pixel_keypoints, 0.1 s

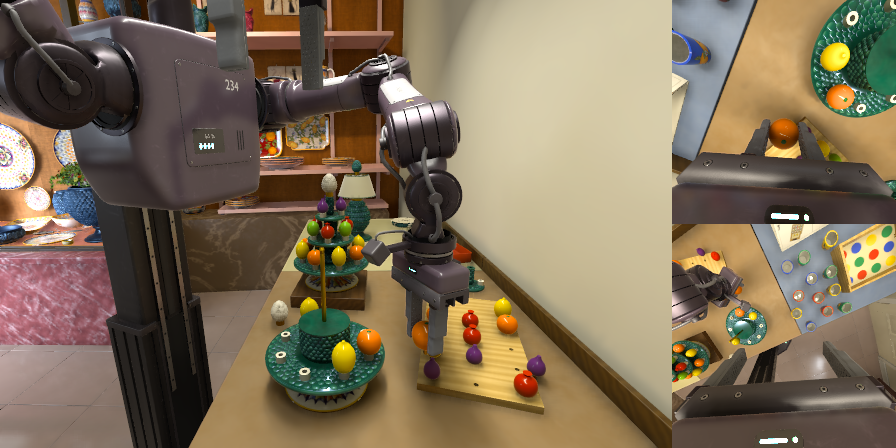R -48 -135 287, 2 97 25, -40 24 -88, 110. L 128 162 483, 2 97 25, -38 -22 90, 39. Base. Camera 1290, -2 -97 -25

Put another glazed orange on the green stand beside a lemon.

R434087503478280502393237502 L555539463549655432558666502 B500500500
